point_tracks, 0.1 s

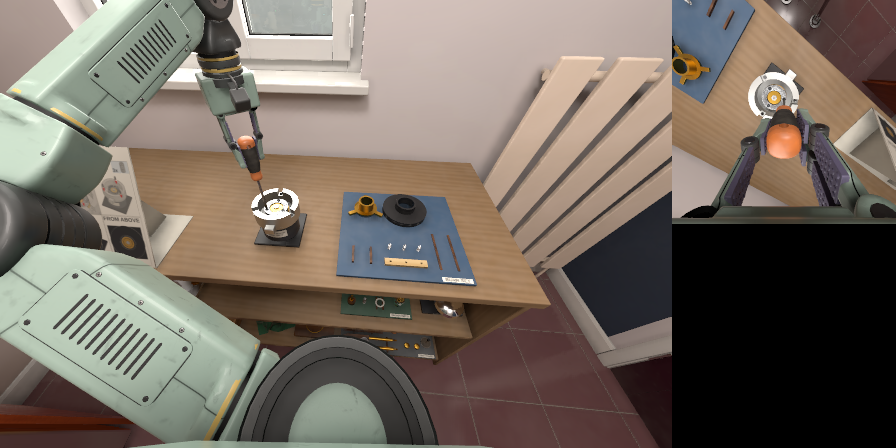R -186 -152 480, 0 67 74, -84 40 -36, 31. Base. Camera 521, 0 -67 -74
0: (228.3, 89.7, 0.391)
1: (259.6, 148.7, 0.489)
2: (236.2, 155.4, 0.471)
base: (0.000, 0.000, 0.000)

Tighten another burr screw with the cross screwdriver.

0: (229.2, 85.2, 0.386)
1: (255.9, 144.9, 0.486)
2: (240.9, 153.3, 0.463)
